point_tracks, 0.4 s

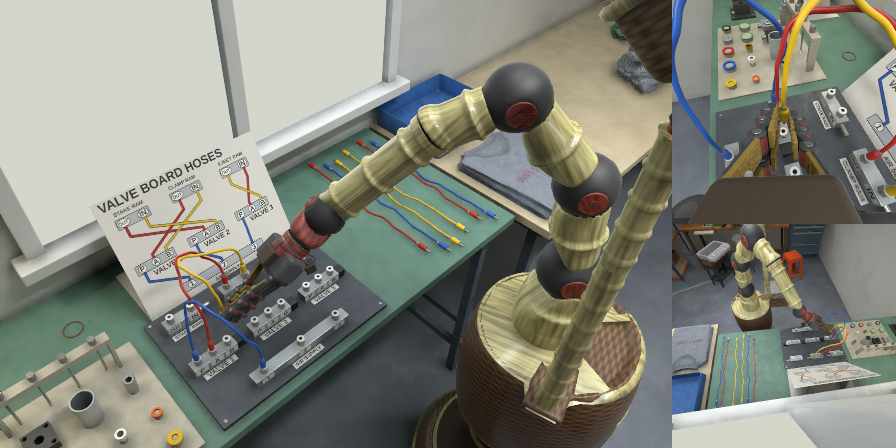R -214 175 1134, -70 70 17, -48 -63 62, 12. Base. Camera 1049, -1 -72 -69
0: (270.1, 268.1, 1.114)
1: (233.3, 313.7, 1.124)
2: (227.7, 302.5, 1.143)
base: (0.000, 0.000, 0.000)

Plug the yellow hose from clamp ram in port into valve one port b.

0: (270.8, 281.2, 1.137)
1: (232.6, 323.5, 1.147)
2: (229.2, 316.6, 1.160)
